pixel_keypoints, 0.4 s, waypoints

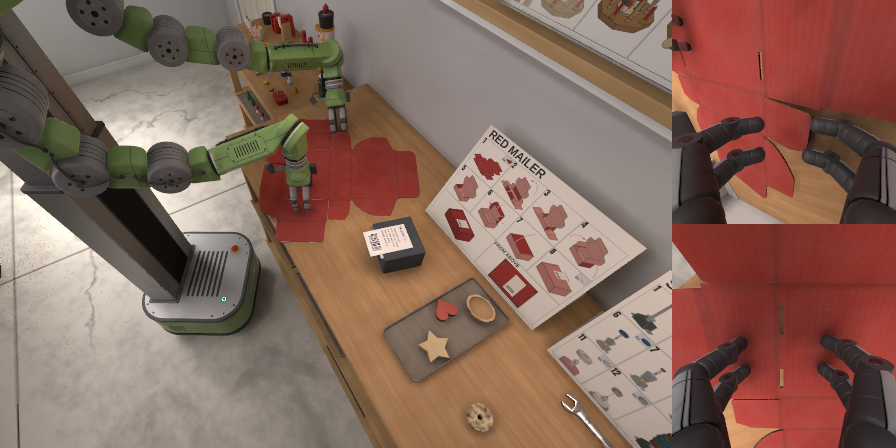R -102 -89 1100, 5 56 83, 1 -83 56, 81, tips 18 -48 147, 18 49 146, -18 48 147, -18 -49 146. L 15 -317 1239, 13 91 39, 5 -40 92, 44, tips 19 33 131, 18 -27 130, -18 -28 130, -18 28 130. Base. Camera 870, -4 -56 -82

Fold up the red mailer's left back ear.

R461425515466480516467447511t500500500i500497502m500500500r500505502 L501305471504359467503363473t499494500i500497500m500497500r500502500 B500500500
